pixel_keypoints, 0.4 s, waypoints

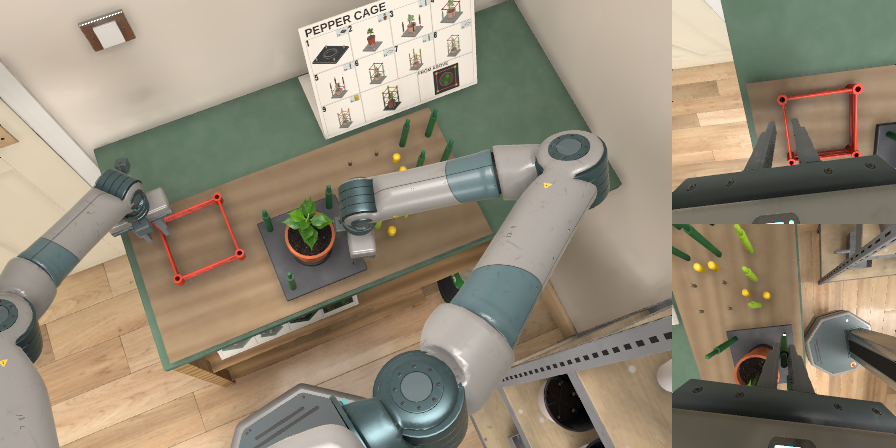R 42 43 1308, 0 31 95, 14 94 -31, 14. L -404 19 1408, 0 31 95, 91 -38 12, 30. Base. Camera 1428, 0 -30 -95

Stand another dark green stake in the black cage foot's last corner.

R521507510518525507519540511 L305486500 B500500500
